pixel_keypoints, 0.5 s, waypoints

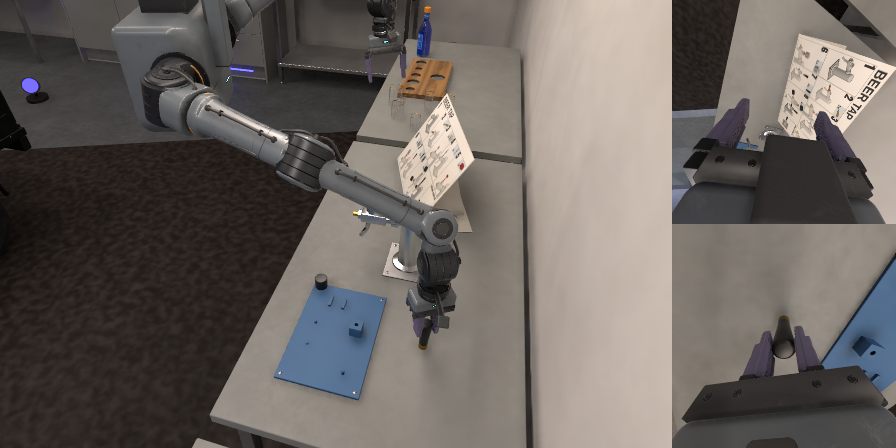R 208 239 1072, 1 76 64, -97 16 -17, 30. L 161 -470 1470, 13 83 55, 99 -11 -6, 94. Base. Camera 942, -1 -76 -64

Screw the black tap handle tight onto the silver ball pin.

R596588486593640484585643489 L547218500 B500499500
